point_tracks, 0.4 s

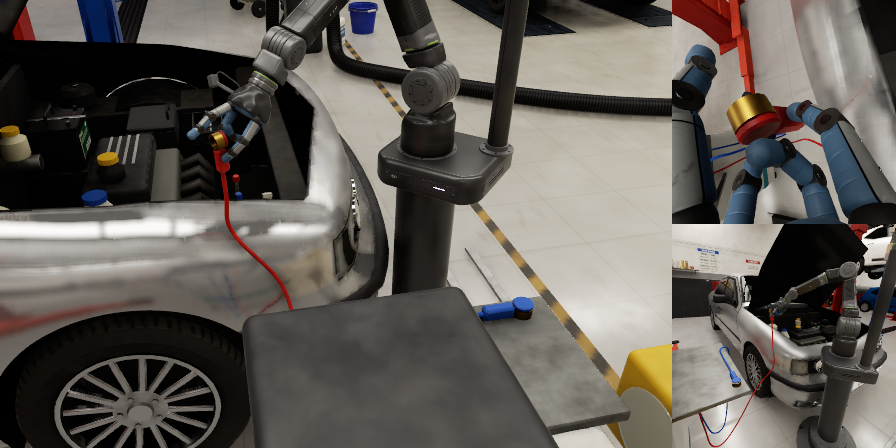R -239 -156 1272, -51 86 4, 58 31 75, 50, tips 0 -86 147, 15 0 150, 0 -21 94, -20 -1 153. Camera 1537, -1 -84 -54
0: (251.5, 101.0, 1.267)
1: (211.0, 143.1, 1.246)
2: (234.6, 156.3, 1.298)
3: (0.000, -0.086, 0.147)
4: (0.015, 0.000, 0.150)
5: (0.000, -0.021, 0.094)
6: (-0.020, -0.001, 0.153)

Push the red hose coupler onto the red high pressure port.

0: (238.2, 88.8, 1.335)
1: (195.4, 124.6, 1.337)
2: (220.6, 139.3, 1.378)
4: (0.006, 0.001, 0.146)
5: (0.000, -0.020, 0.094)
6: (-0.011, -0.002, 0.149)
